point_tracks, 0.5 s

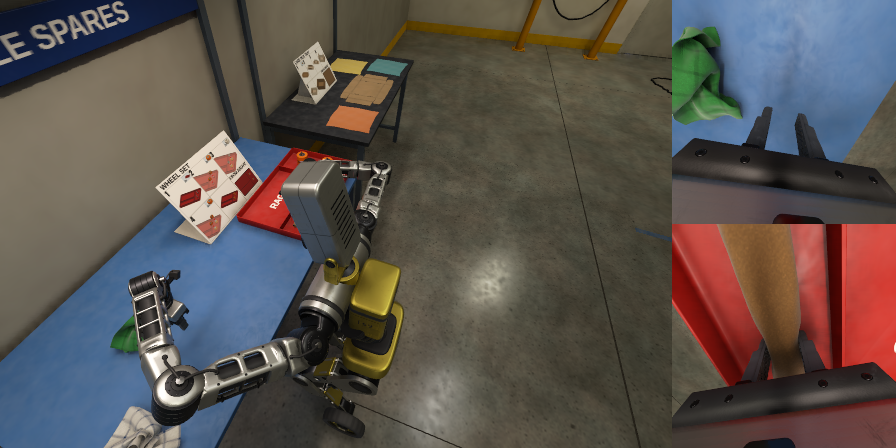R -109 -89 1415, -1 67 74, -93 -27 24, 37. L -467 293 914, 0 67 74, 93 27 -24, 33. Base. Camera 1005, 0 -68 -74
0: (309.9, 183.4, 1.327)
1: (317.0, 205.1, 1.409)
2: (305.6, 202.0, 1.422)
10: (160.2, 302.5, 0.825)
11: (184.4, 325.2, 0.908)
12: (169.8, 318.8, 0.921)
base: (0.000, 0.000, 0.000)

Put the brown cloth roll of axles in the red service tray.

0: (309.6, 183.6, 1.328)
1: (315.8, 205.1, 1.411)
2: (306.2, 202.4, 1.422)
10: (160.2, 302.5, 0.825)
11: (184.3, 325.2, 0.908)
12: (169.8, 318.8, 0.921)
